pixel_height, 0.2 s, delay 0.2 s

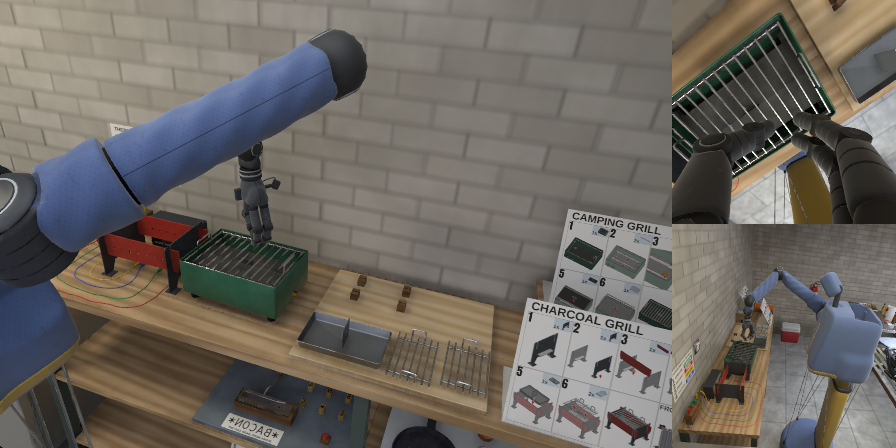R -193 689 1183, 6 100 -4, 51 -6 -86, 21, tips 0 -22 176, 15 21 178, -15 21 178. Base. Camera 932, 3 48 88, 100 -5 0

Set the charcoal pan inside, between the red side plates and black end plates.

R282252225510471486501t500500500i500500500m500500500 B500500500
